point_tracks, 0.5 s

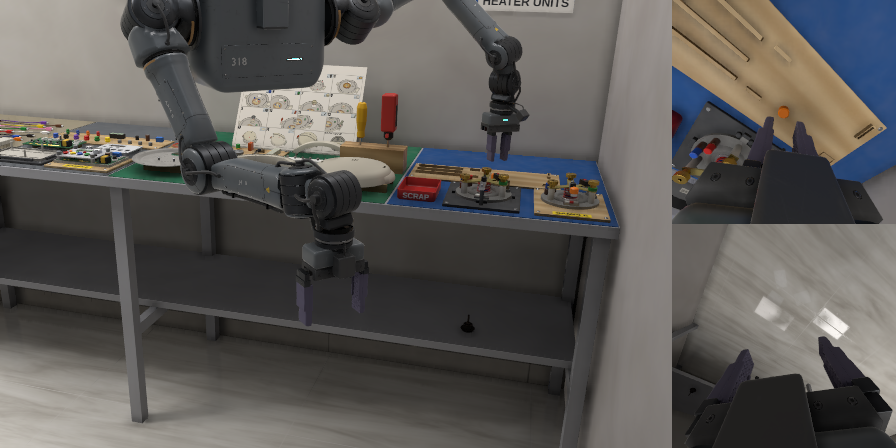R -6 148 1176, -2 94 34, -86 15 -48, 94. L 455 -192 1932, -2 94 34, 97 -7 25, 30. Base. Camera 531, 2 -94 -34
0: (332.6, 243.9, 1.136)
1: (359.4, 302.1, 1.204)
2: (301.9, 316.3, 1.149)
10: (500.5, 112.7, 1.891)
11: (504.2, 154.6, 1.938)
12: (488.2, 155.4, 1.926)
base: (0.000, 0.000, 0.000)

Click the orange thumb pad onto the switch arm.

0: (332.6, 244.0, 1.136)
1: (359.4, 302.1, 1.204)
2: (301.9, 316.3, 1.149)
10: (498.9, 128.1, 1.906)
11: (502.6, 169.3, 1.953)
12: (486.7, 170.2, 1.940)
